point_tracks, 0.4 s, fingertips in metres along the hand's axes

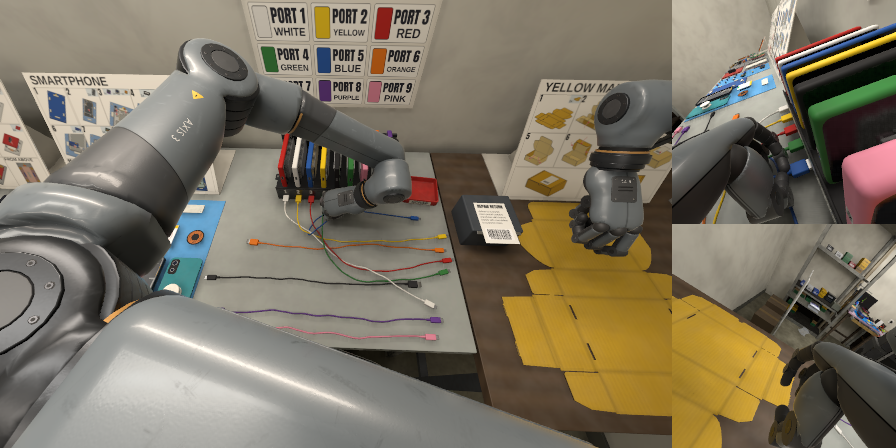R 465 23 472, 9 53 84, -11 85 -52, 13, tips 17 26 108, 26 67 109, 6 44 75, -13 40 67. L 0 -42 696, -6 26 96, 99 -7 8, 0, tips 17 -38 108, 24 -51 109, 6 -44 74, -13 -40 66. Base. Head 18 58. Camera 577, 0 -54 -84
0: (640.7, 195.5, 0.371)
1: (577.6, 227.7, 0.481)
2: (584.6, 242.9, 0.464)
3 thumb: (0.017, 0.026, 0.108)
4 index: (0.026, 0.067, 0.109)
5 middle: (0.006, 0.044, 0.075)
6 ring: (-0.013, 0.040, 0.067)
10: (338.0, 191.3, 0.581)
11: (338.6, 207.6, 0.697)
12: (331.5, 208.0, 0.696)
13 thumb: (0.017, -0.038, 0.108)
14 index: (0.024, -0.051, 0.109)
15 middle: (0.006, -0.044, 0.074)
16 ring: (-0.013, -0.040, 0.066)
base: (0.000, 0.000, 0.000)
head: (0.318, 1.005)

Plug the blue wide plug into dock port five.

0: (639.3, 194.9, 0.373)
1: (576.8, 227.3, 0.483)
2: (583.9, 242.4, 0.465)
3 thumb: (0.017, 0.026, 0.107)
10: (338.2, 186.8, 0.589)
11: (338.8, 203.5, 0.705)
12: (331.8, 203.9, 0.704)
13 thumb: (0.019, -0.046, 0.104)
14 index: (0.023, -0.042, 0.104)
15 middle: (0.006, -0.044, 0.069)
16 ring: (-0.013, -0.040, 0.061)
head: (0.319, 1.005)
